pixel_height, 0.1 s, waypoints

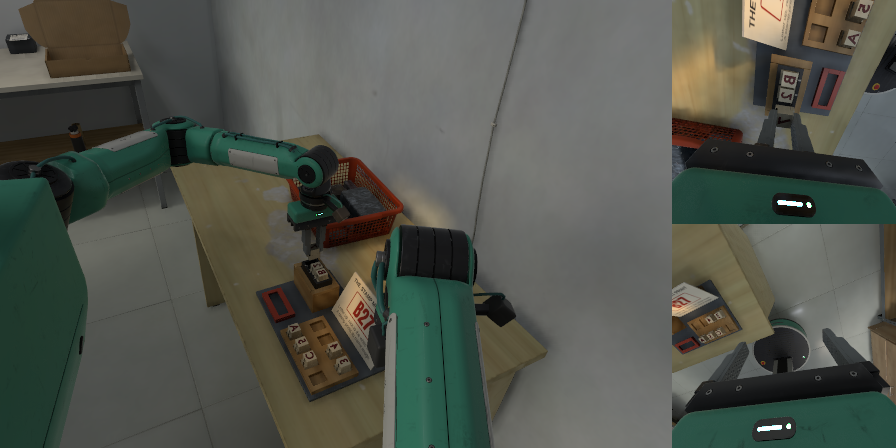R 102 485 320, 0 100 0, 24 0 -97, 110. L -21 645 789, -2 100 -2, -89 -2 -45, 21. Camera 780, 3 59 81, 100 -5 0

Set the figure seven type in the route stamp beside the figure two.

R398390295500500500500 L312249124501500499479
